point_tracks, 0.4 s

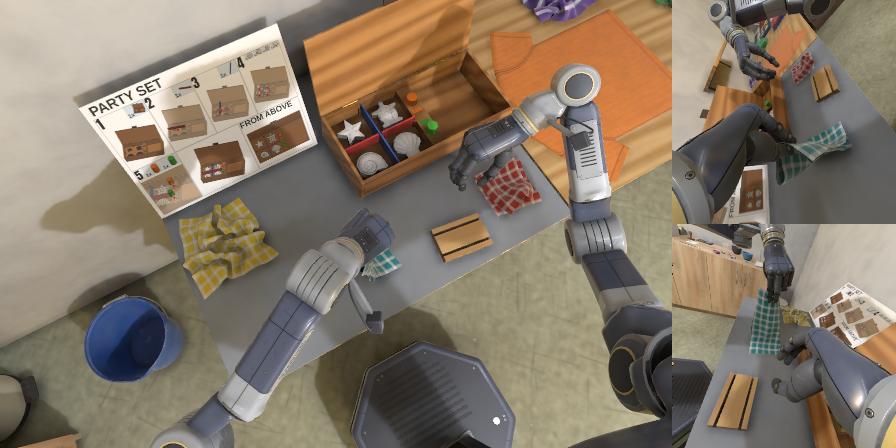R 269 -83 829, -13 64 76, -97 7 -23, 29, tips 15 24 124, 23 69 125, 7 69 125, -10 40 66, -21 39 59. L 57 37 784, -8 8 99, -78 61 -12, 0, tips 15 -39 126, 26 -49 125, 8 -51 127, -10 -43 56, -22 -42 51. Base. Camera 946, -1 -32 -95
0: (496.3, 132.0, 0.739)
1: (481.9, 180.3, 0.835)
2: (459.6, 181.6, 0.824)
3: (0.015, 0.024, 0.124)
4: (0.023, 0.069, 0.125)
5: (0.007, 0.069, 0.125)
6: (-0.010, 0.040, 0.066)
7: (-0.021, 0.039, 0.059)
10: (377.3, 240.2, 0.664)
11: (361.3, 246.2, 0.782)
12: (369.6, 239.6, 0.785)
13: (0.015, -0.039, 0.126)
14: (0.026, -0.049, 0.125)
15: (0.008, -0.051, 0.127)
16: (-0.010, -0.043, 0.056)
17: (-0.022, -0.042, 0.051)
base: (0.000, 0.000, 0.000)

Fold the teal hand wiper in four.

0: (496.3, 132.0, 0.739)
1: (482.0, 180.3, 0.835)
2: (459.6, 181.6, 0.824)
3: (0.015, 0.025, 0.124)
4: (0.023, 0.068, 0.125)
10: (365.7, 247.8, 0.684)
11: (349.9, 253.9, 0.801)
12: (358.3, 247.6, 0.804)
13: (0.017, -0.062, 0.118)
14: (0.022, -0.040, 0.122)
15: (0.006, -0.040, 0.122)
